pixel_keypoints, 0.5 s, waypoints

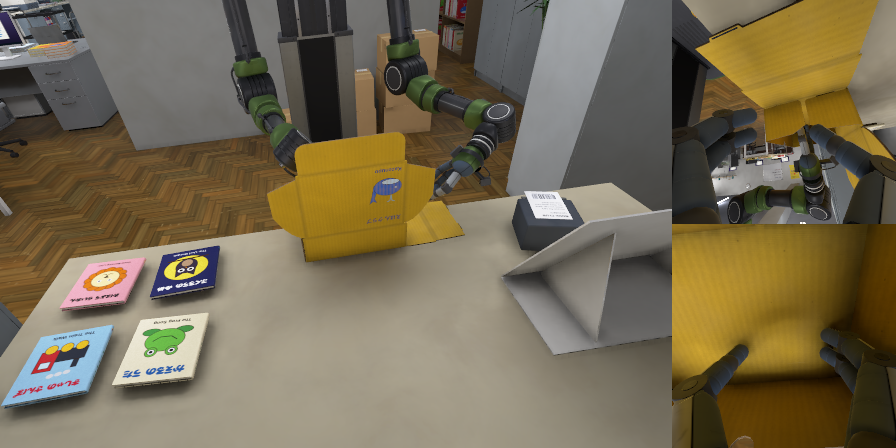R -6 0 952, 8 79 60, -99 15 -7, 79, tips 0 -49 146, 12 48 147, -12 48 147. L 243 -82 930, -64 61 47, -22 44 -87, 54, tips 0 35 135, 12 -36 138, -12 -36 138. Base. Camera 595, -8 -79 -61

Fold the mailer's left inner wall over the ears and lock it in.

R494446508516500509477507507t500493500i500500500m500502500 L625402512590457533598449518t500494495i500506494m500506493 B500500500
